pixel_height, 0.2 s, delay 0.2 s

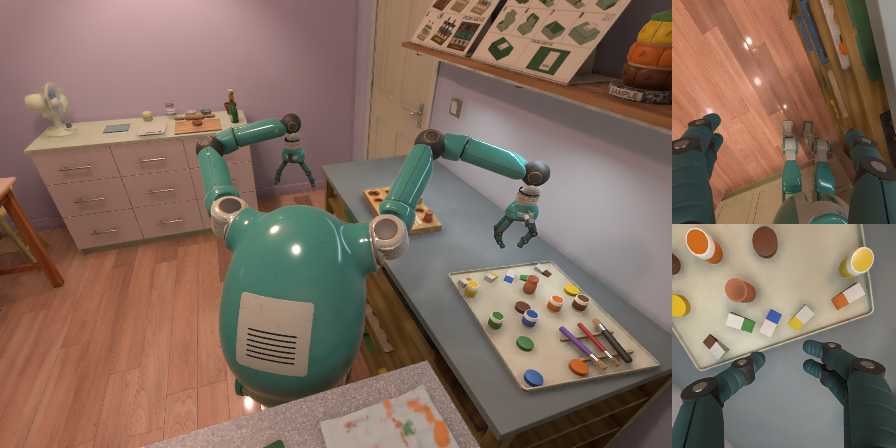R 556 661 870, -1 100 -4, -99 0 11, 39, tips 0 -28 146, 12 28 147, -12 28 147. L -157 648 1240, 0 100 0, 98 0 -20, 126, tips 0 75 145, 12 -74 147, -12 -74 147. Base. Camera 796, 1 56 83, 100 -1 0

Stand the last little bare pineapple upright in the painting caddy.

R534262114504507499501t500500500i500501500m500501500 L294181149 B500500500
